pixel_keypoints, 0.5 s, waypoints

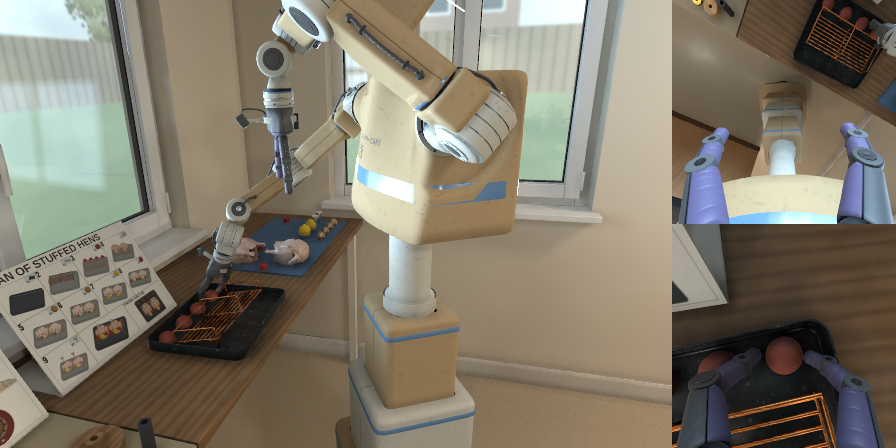R -389 218 1396, -37 80 48, 47 -28 84, 49, tips 0 -35 146, 0 31 146. L -109 -94 939, 3 95 32, -24 -30 92, 126, tips 0 75 146, 0 -74 147. Base. Camera 659, -3 -95 -32

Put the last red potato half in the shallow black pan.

R383538491365590488383575494t500500500i500508501 L444345501443422501452444501 B500500500
